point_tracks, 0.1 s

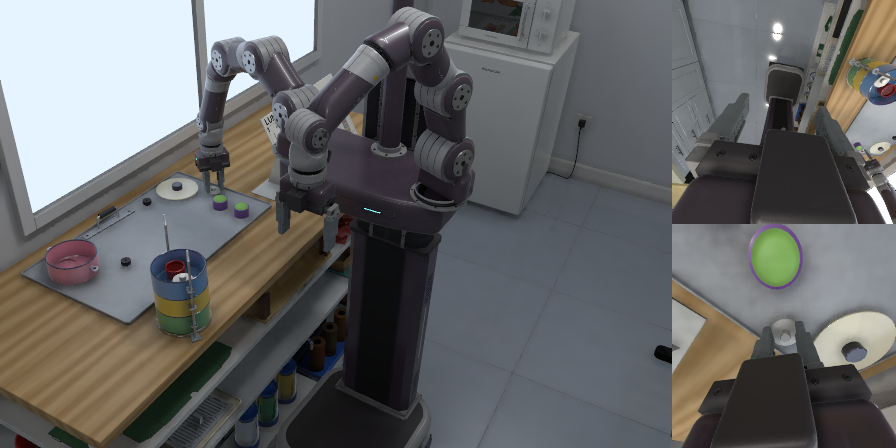R -377 -116 2178, -5 83 56, -90 21 -38, 32. L -57 21 1364, -4 83 56, -86 -32 41, 94. Base. Camera 1174, 4 -83 -56
0: (210.9, 151.3, 2.110)
1: (221.1, 184.0, 2.188)
2: (204.8, 187.2, 2.168)
10: (306.4, 180.4, 1.296)
11: (281.1, 224.3, 1.387)
12: (330.6, 243.3, 1.341)
base: (0.000, 0.000, 0.000)

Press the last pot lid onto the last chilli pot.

0: (211.0, 152.6, 2.112)
1: (221.1, 185.1, 2.189)
2: (204.8, 188.3, 2.170)
